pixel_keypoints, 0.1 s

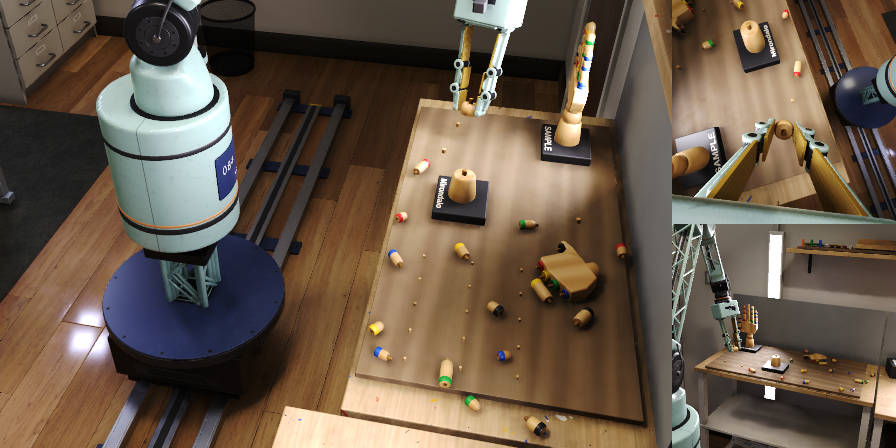R 283 -257 1590, -13 91 40, -80 -33 49, 36. Base. Camera 917, 0 -77 -64

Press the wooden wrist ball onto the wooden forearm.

R645245460636333471628329461 B500500500
